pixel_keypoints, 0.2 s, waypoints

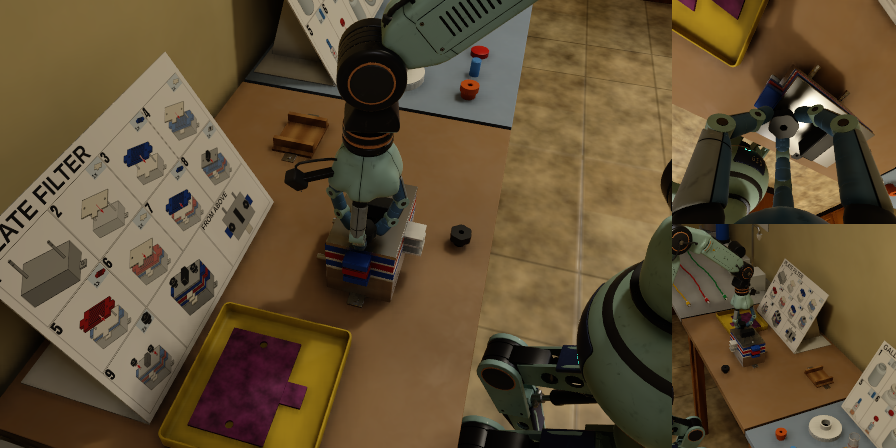R 37 7 797, 0 69 72, 20 -70 68, 29, tips 0 -22 146, 19 11 146, -21 10 147. Camera 707, 0 -69 -72

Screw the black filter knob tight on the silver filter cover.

R530405500519516511534495492t500511496i488495494m513492494
